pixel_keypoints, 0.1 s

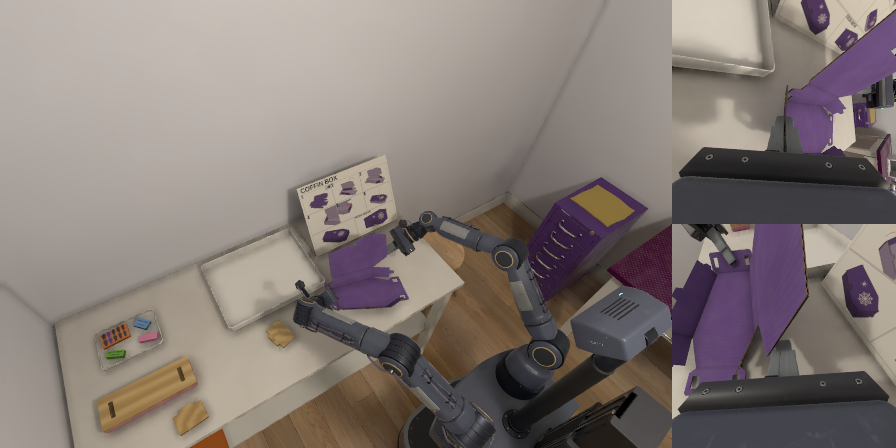R 183 119 1546, -78 57 25, -34 -73 60, 0. L -18 261 1405, 34 -4 94, 77 -56 -30, 1. Base. Camera 1319, 3 -65 -76

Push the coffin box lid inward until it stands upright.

R574521484549549484547543484 L481618500495605501493608499 B500500500
